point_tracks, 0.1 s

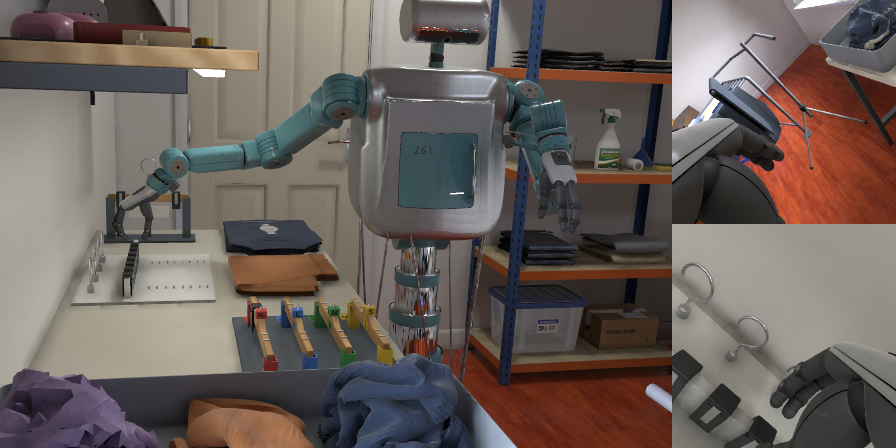R -538 31 1965, -4 98 20, -98 0 -20, 34, tips 15 22 124, 23 71 126, 7 71 125. L 437 -10 1474, -4 98 21, -15 -21 96, 96, tips 15 12 123, 21 -106 124, 4 -106 125. Base. Camera 548, 4 -98 -21
0: (132.8, 190.1, 1.940)
1: (143.9, 234.4, 1.970)
2: (123.1, 234.5, 1.960)
3: (0.015, 0.022, 0.124)
4: (0.023, 0.071, 0.126)
5: (0.007, 0.071, 0.125)
10: (559.0, 158.7, 1.449)
11: (540.5, 212.5, 1.530)
12: (566.0, 224.5, 1.418)
13: (0.015, 0.012, 0.123)
14: (0.021, -0.106, 0.124)
15: (0.004, -0.106, 0.125)
base: (0.000, 0.000, 0.000)

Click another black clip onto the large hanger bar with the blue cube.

0: (132.8, 191.7, 1.941)
1: (144.0, 235.9, 1.971)
2: (123.2, 236.0, 1.960)
3: (0.015, 0.022, 0.125)
5: (0.007, 0.072, 0.125)
10: (558.9, 158.7, 1.449)
11: (540.4, 212.5, 1.530)
12: (565.9, 224.5, 1.418)
